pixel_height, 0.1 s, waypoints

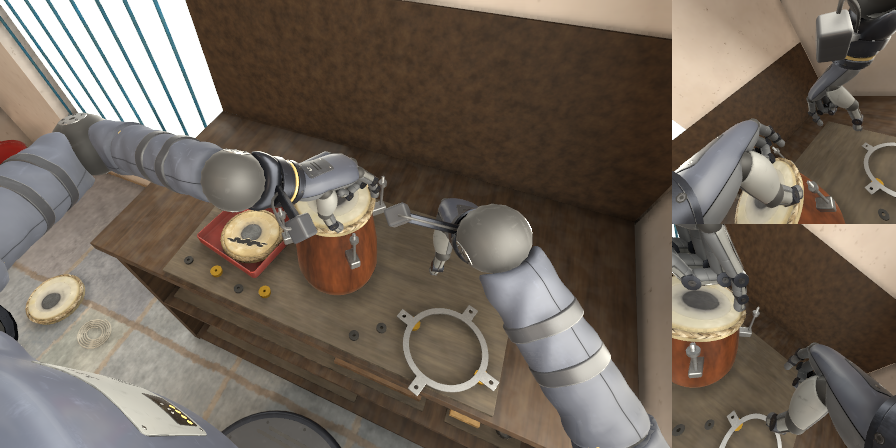R 145 514 334, -11 99 5, 26 -2 96, 47, tips 12 5 124, 15 89 124, 6 43 74, -10 41 66, -22 39 59. L 12 458 372, 31 94 12, -74 32 -60, 43, tips 15 -7 124, 15 -87 126, 6 -44 73, -10 -40 65, -21 -39 59. Base. Camera 789, -3 80 60, 100 4 0

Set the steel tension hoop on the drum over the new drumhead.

R455295197501519503499t501500500i500501500m500500500r500499500l501500498 L398254256488495505504t500503499i500498498m500500501r500500501l500500501 B501500500
